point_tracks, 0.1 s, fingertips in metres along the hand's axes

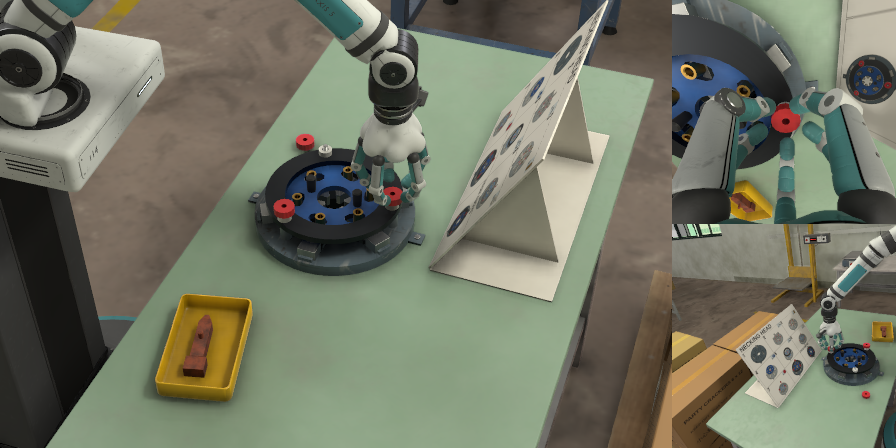R 91 -61 1831, 2 73 68, 11 68 -73, 40, tips 0 -28 146, 25 -12 146, 20 21 146, -13 25 146, -26 -9 146. Base. Camera 2108, -2 -73 -68
0: (391.7, 128.0, 1.749)
1: (387.9, 174.1, 1.853)
2: (393.3, 198.1, 1.809)
3 thumb: (0.000, -0.028, 0.146)
4 index: (0.025, -0.012, 0.146)
5 middle: (0.020, 0.021, 0.146)
6 ring: (-0.013, 0.025, 0.146)
7 little: (-0.026, -0.009, 0.146)
base: (0.000, 0.000, 0.000)

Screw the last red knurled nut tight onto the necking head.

0: (385.8, 110.6, 1.744)
1: (375.1, 158.1, 1.848)
2: (394.7, 181.3, 1.804)
3 thumb: (0.000, -0.031, 0.146)
4 index: (0.030, -0.010, 0.147)
5 middle: (0.019, 0.025, 0.146)
6 ring: (-0.017, 0.025, 0.147)
7 little: (-0.029, -0.010, 0.147)
